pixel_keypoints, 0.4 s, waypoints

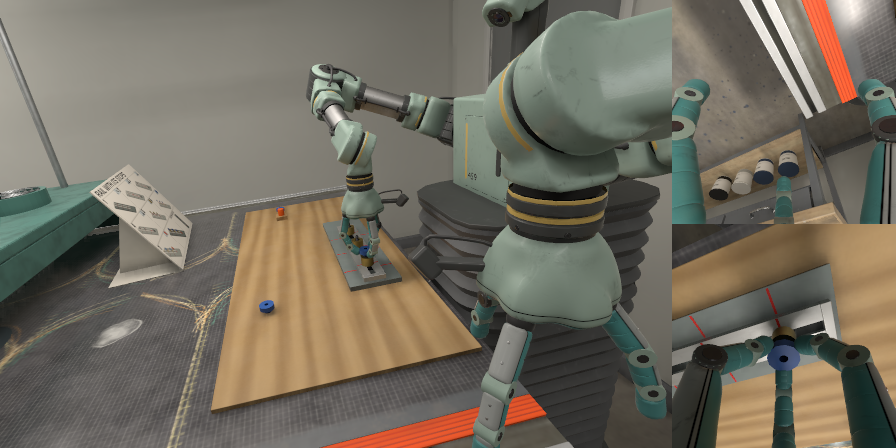R 71 58 833, 12 92 37, -61 36 -70, 25, tips 0 -20 146, 18 10 146, -18 10 146. L 172 139 308, 12 93 36, -19 -34 92, 142, tips 0 82 147, 71 -41 147, -71 -41 147. Base. Camera 436, -12 -93 -36

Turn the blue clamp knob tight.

R525464499535533486524538513t500505498i494497497m506497497 L708557497642653499780867499 B500500500
